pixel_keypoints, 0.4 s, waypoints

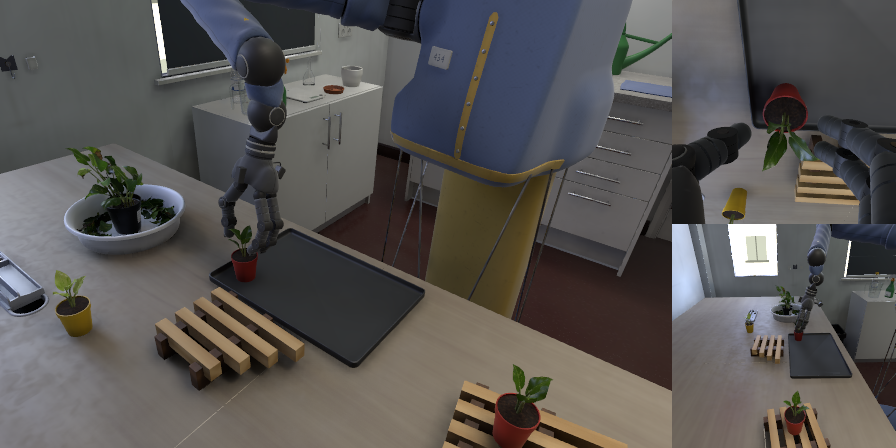R -196 27 959, -23 93 28, 77 35 -53, 68, tips 0 -46 177, 15 44 178, -15 44 178. Camera 626, 4 -86 -51

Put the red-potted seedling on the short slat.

R419472530398539524421559534t500504500i500496501m500496501
